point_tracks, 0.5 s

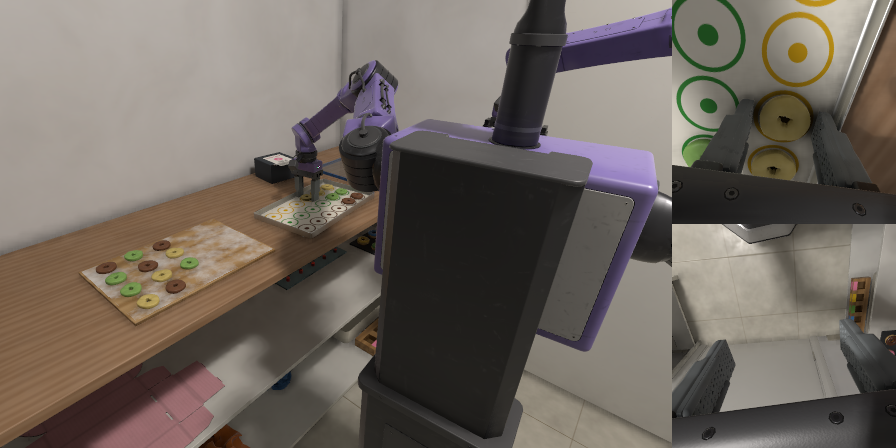R 379 -140 863, -2 89 46, -82 -27 50, 94. L -96 -97 1304, -1 89 46, -83 -27 49, 53. Base. Camera 534, 2 -89 -46
0: (519.0, 104.0, 0.808)
1: (534.0, 164.8, 0.835)
2: (480.3, 154.9, 0.892)
10: (305.7, 159.4, 1.249)
11: (297.9, 191.4, 1.322)
12: (315.2, 196.5, 1.286)
base: (0.000, 0.000, 0.000)

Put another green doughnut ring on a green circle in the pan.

10: (297.5, 150.6, 1.198)
11: (289.8, 184.3, 1.272)
12: (307.7, 189.4, 1.236)
